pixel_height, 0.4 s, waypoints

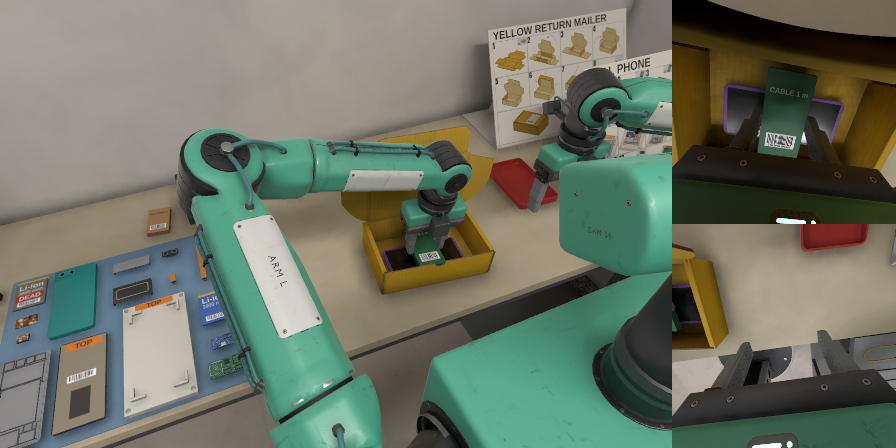R 396 549 612, 0 100 0, 93 0 37, 82. L 159 646 590, -3 100 9, 97 1 22, 53. Base. Camera 687, -2 70 71, 100 3 0

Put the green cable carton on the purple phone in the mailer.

R553197138 L423247030500500499516 B500500500
